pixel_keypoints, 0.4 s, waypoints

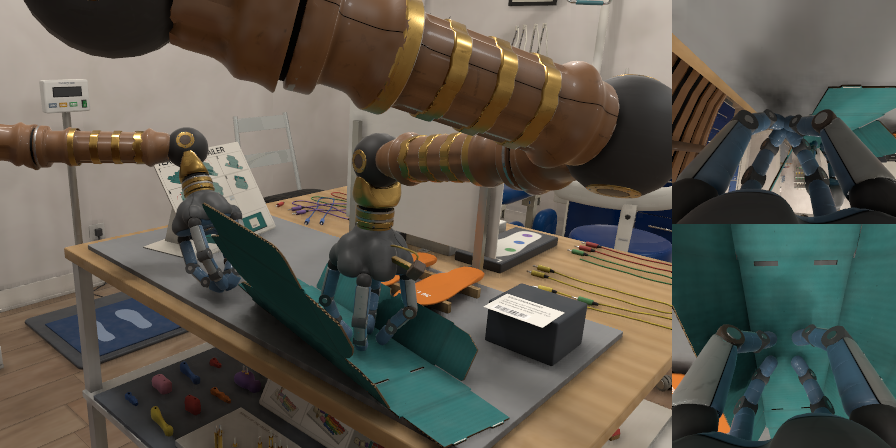R 47 175 995, -7 96 27, -97 -12 19, 38, tips 0 -28 178, 29 0 179, 0 30 179, -29 1 178. L -208 109 1139, 31 92 -25, 28 17 95, 0, tips 0 11 175, 12 2 176, -1 -7 175, -12 2 176. Base. Camera 1308, 3 -96 -29

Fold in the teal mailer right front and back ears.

R533566504545674503507665503t500498501i501500500m500500500r498499502 L372503500391591500386590500t500500499i495500498m500502498r504500498 B500500500
